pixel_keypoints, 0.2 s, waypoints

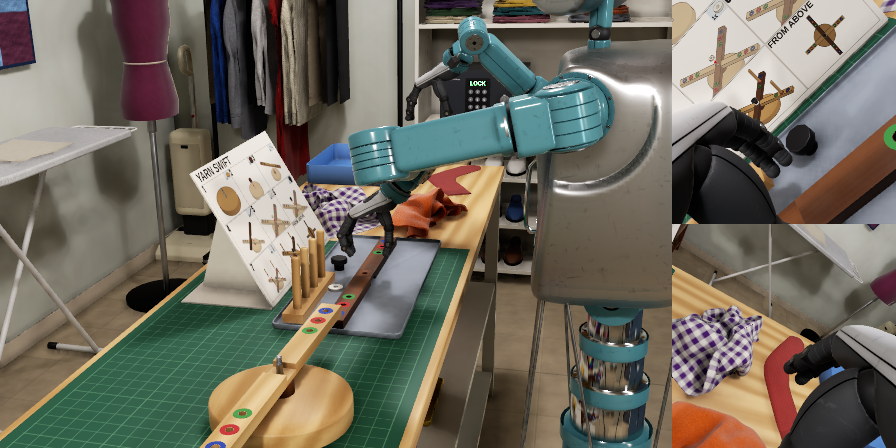R 226 -255 1957, 2 95 30, -77 -17 61, 96, tips 15 -12 123, 21 106 124, 4 106 125. L 68 54 1706, 3 95 30, 96 5 -26, 58, tips 15 -10 124, 21 -84 125, 4 -83 125. Base. Camera 624, -3 -95 -30

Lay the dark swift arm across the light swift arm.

R593265500 L530466506550549505512546506t500500500i500500500m500500500 B500500500
